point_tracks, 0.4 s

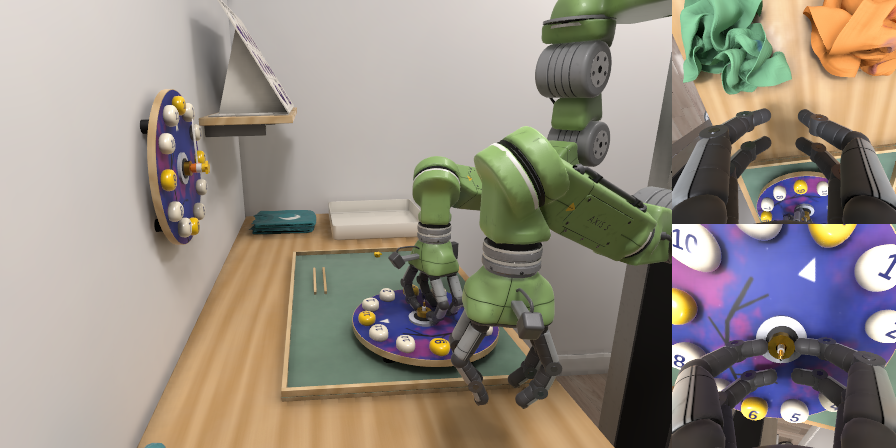R 181 170 865, 2 96 29, -43 -25 87, 25, tips 18 -23 130, 18 18 131, -18 15 130, -18 -16 130. L 192 189 535, 2 96 29, -99 -1 12, 29, tips 19 23 147, 18 -23 146, -18 -23 146, -18 22 146. Base. Camera 463, -2 -96 -29
0: (432.2, 253.1, 0.830)
1: (437.1, 317.2, 0.846)
2: (422.7, 307.2, 0.885)
3: (0.018, -0.023, 0.130)
4: (0.018, 0.018, 0.131)
5: (-0.018, 0.015, 0.130)
6: (-0.018, -0.016, 0.130)
10: (506.9, 290.7, 0.500)
11: (476.3, 382.4, 0.538)
12: (519.7, 384.7, 0.532)
13: (0.019, 0.023, 0.147)
14: (0.018, -0.023, 0.146)
15: (-0.018, -0.023, 0.146)
16: (-0.018, 0.022, 0.146)
base: (0.000, 0.000, 0.000)

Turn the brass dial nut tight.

0: (434.1, 255.6, 0.818)
1: (430.7, 318.7, 0.841)
2: (432.4, 312.0, 0.865)
3: (0.018, -0.017, 0.129)
4: (0.018, 0.013, 0.128)
5: (-0.018, 0.012, 0.128)
6: (-0.018, -0.013, 0.128)
10: (506.9, 290.8, 0.499)
11: (476.5, 382.5, 0.538)
12: (519.7, 384.8, 0.532)
13: (0.019, 0.022, 0.146)
14: (0.018, -0.023, 0.147)
15: (-0.018, -0.023, 0.147)
